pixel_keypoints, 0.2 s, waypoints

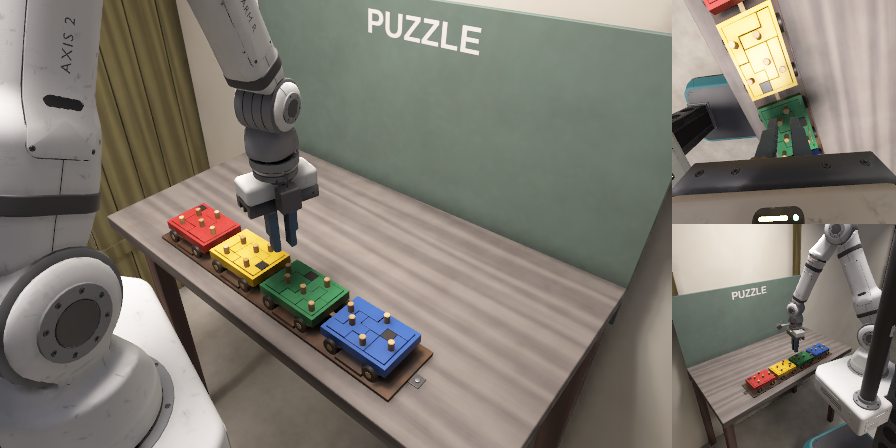R -82 25 788, 3 81 58, 85 -33 41, 16. Base. Camera 589, -3 -81 -58

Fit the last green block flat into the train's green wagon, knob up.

R425373427410498421458474445
